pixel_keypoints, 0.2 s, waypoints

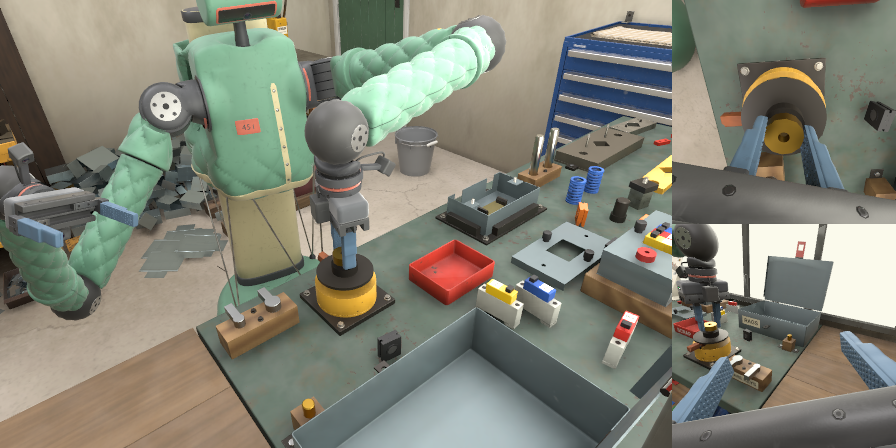R -347 5 648, 89 27 -38, -44 22 -87, 110. L 14 48 733, 6 84 54, 33 49 -80, 35. Base. Camera 539, -6 -84 -54

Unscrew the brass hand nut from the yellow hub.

R208474499298491499216522499 L502446501516558496498527506 B500500500
